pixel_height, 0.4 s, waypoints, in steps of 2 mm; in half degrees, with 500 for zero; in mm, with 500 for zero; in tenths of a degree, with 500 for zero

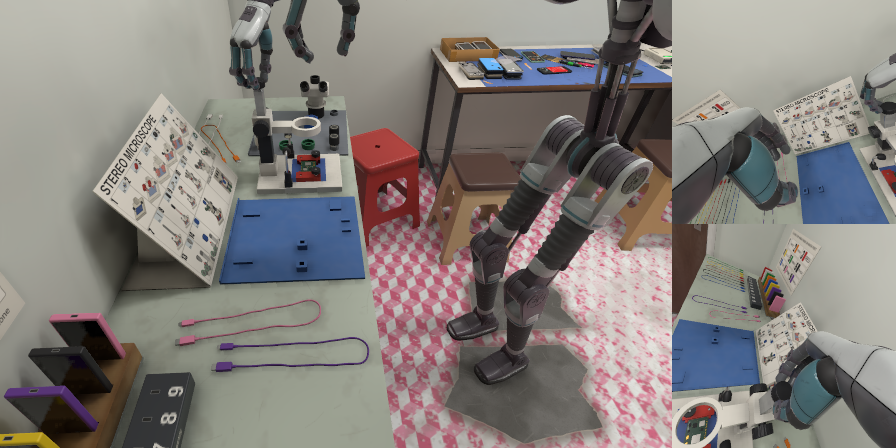R -200 384 1006, 1 100 0, -53 1 -85, 27, tips 21 33 153, 34 80 154, 9 81 154. L -22 232 755, 0 100 0, 94 0 33, 47, tips 21 -24 153, 34 -92 155, 9 -92 154. Base. Camera 1478, 0 65 76, 100 1 0

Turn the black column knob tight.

R256078547500555501485t502511498i499494498m500496498 L323046623t500500500i500499500 B500500500
